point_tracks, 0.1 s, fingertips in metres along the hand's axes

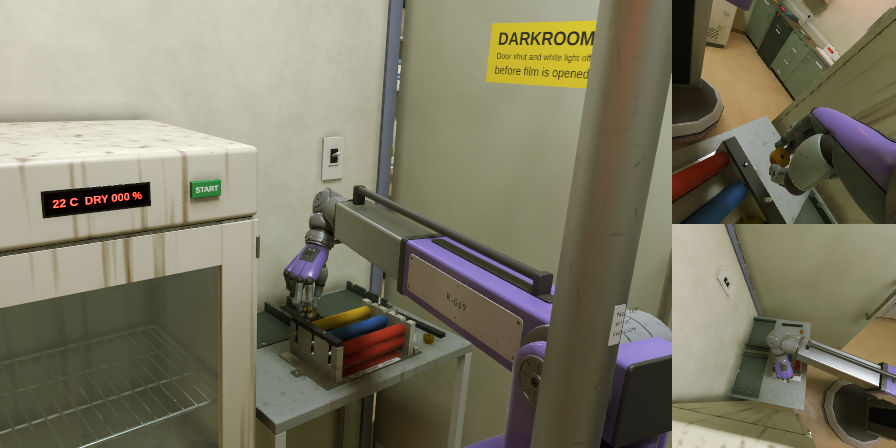R -55 181 1235, -5 97 26, -44 21 -87, 20, tips 15 28 122, 23 64 122, 6 63 123, -8 29 64, -17 31 56. Base. Camera 652, 5 -96 -26
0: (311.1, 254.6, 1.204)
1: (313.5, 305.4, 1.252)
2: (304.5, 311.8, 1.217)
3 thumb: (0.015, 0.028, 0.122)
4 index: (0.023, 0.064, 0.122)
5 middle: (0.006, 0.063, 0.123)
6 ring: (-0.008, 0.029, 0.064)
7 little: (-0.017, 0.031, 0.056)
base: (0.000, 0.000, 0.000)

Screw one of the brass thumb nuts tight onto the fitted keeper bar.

0: (310.9, 254.3, 1.202)
1: (311.8, 306.3, 1.244)
2: (306.1, 310.4, 1.222)
3 thumb: (0.015, 0.042, 0.118)
4 index: (0.023, 0.060, 0.122)
5 middle: (0.006, 0.054, 0.120)
6 ring: (-0.008, 0.029, 0.063)
7 little: (-0.016, 0.031, 0.057)
base: (0.004, -0.002, 0.000)
